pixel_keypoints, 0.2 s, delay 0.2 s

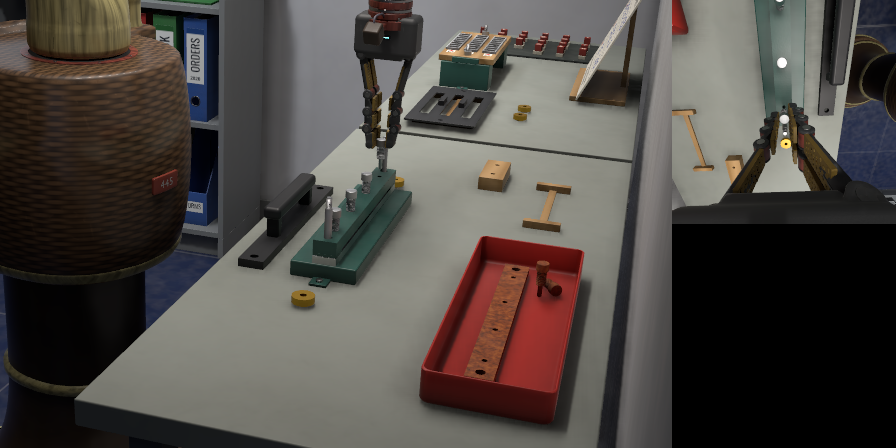R 69 -136 1599, -5 93 36, -96 -14 25, 13. Base. Camera 574, 5 -93 -36

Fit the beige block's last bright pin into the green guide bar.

R548247500553366501535363500 B500500500
